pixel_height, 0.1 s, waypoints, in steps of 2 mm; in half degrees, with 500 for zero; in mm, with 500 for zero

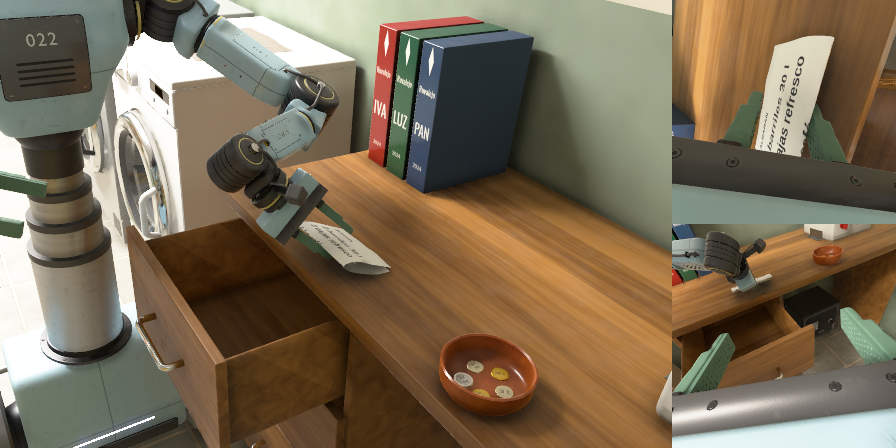R -371 398 688, 95 28 15, 17 -8 -98, 110. L 29 537 871, 75 66 8, -58 71 -39, 44. Camera 1340, 3 50 86, 100 -6 0

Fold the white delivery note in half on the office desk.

R024206471 L315237406500500501500
